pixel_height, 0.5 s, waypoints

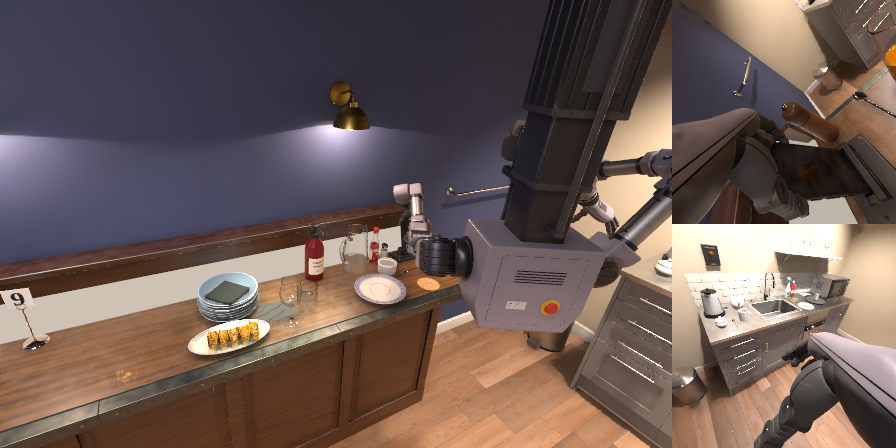R 989 488 1166, 18 89 43, 89 4 -45, 96, tips 15 -12 123, 26 105 124, 5 106 125, -16 106 122, -40 102 103. L 394 685 1573, -13 95 27, -83 5 -56, 51, tips 15 0 124, 24 -86 126, 5 -45 63, -12 -43 55, -28 -41 51. Base. Camera 864, 2 41 91, 100 -5 0

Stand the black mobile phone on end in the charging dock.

R590223376 L408222175500500500485t502478500i498520498m500500500r500500500l500500500 B500500500
